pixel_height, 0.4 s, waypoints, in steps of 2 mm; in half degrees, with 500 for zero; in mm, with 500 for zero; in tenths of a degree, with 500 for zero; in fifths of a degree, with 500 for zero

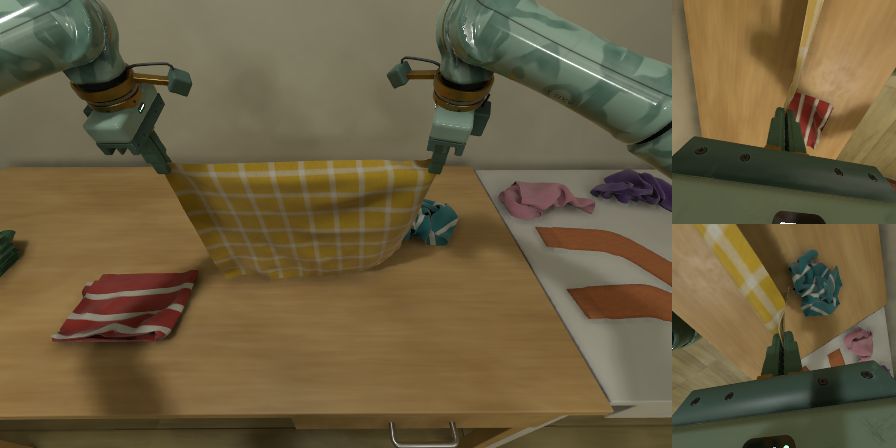R 167 274 415, 6 98 20, 30 -21 93, 3. L -286 273 412, 0 98 21, 1 21 -98, 2. Base. Head 0 45. Camera 1408, 0 71 71, 100 0 0

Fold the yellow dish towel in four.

R440200552499494500503 L154201552500500500501 B500500500 E500500
